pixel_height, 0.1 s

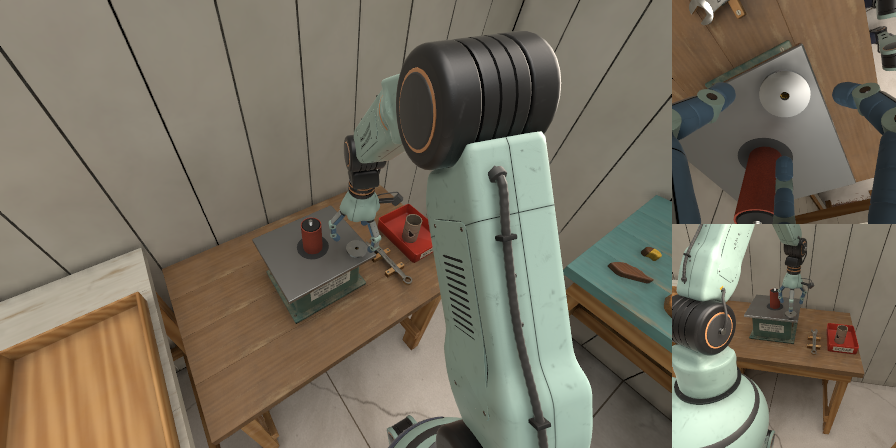R 56 590 519, -1 100 0, -39 0 -92, 90, tips 0 -53 146, 46 26 147, -46 27 146. Base. Camera 820, 0 73 69, 100 0 0

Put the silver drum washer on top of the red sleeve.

R356238214500503499501t500499500i500500500m499500500
